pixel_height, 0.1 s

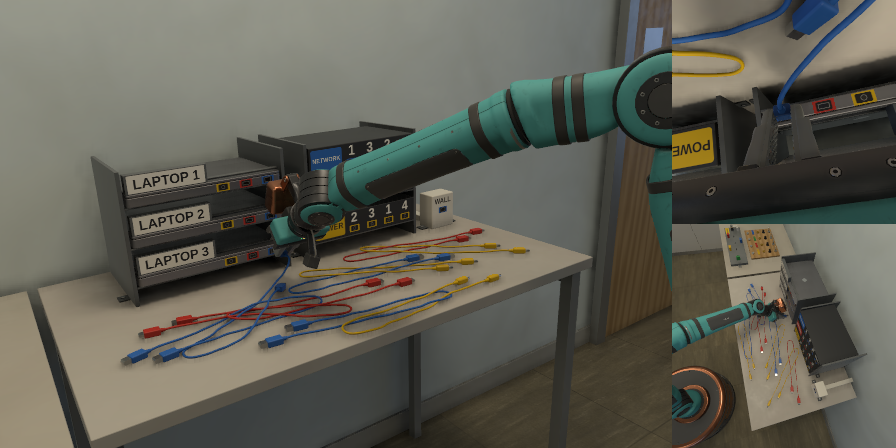R -130 403 1138, -41 65 64, -84 0 -54, 16. Camera 471, -1 30 96, 100 5 0

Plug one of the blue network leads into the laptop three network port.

R282250060497500498485
